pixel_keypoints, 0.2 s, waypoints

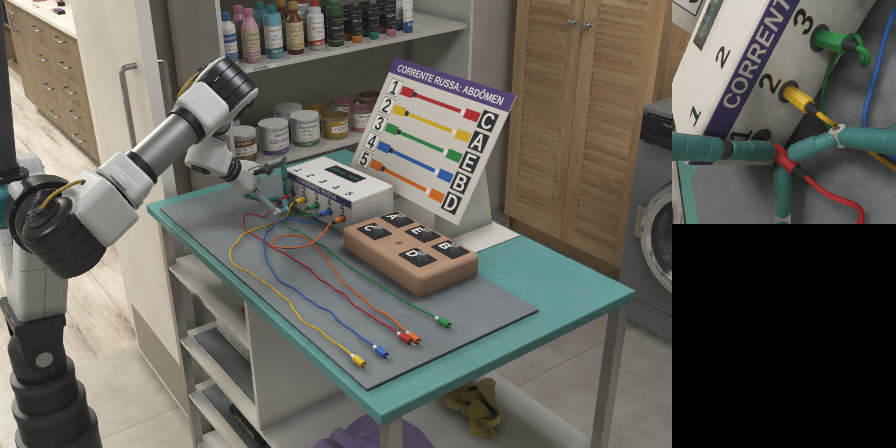R -114 -55 1945, 62 34 70, -47 88 -1, 13, tips 0 -15 166, 10 5 166, -11 5 166. Base. Camera 832, -4 -90 -44

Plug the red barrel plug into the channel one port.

R424438502459460502455471502t500509495i488494494m512494494 B500500500
